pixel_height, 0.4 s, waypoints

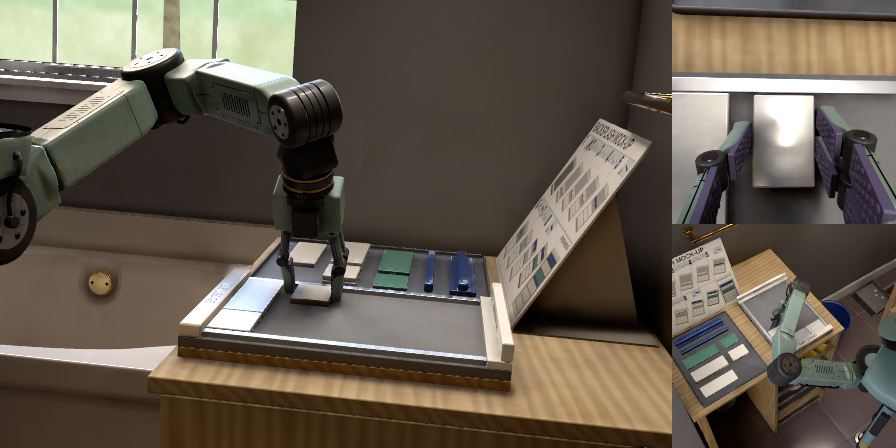R -9 309 1193, 9 92 38, 99 -5 -12, 51. Base. Camera 360, 1 19 98, 100 -7 0

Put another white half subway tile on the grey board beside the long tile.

R313280050500500500515 B500500500
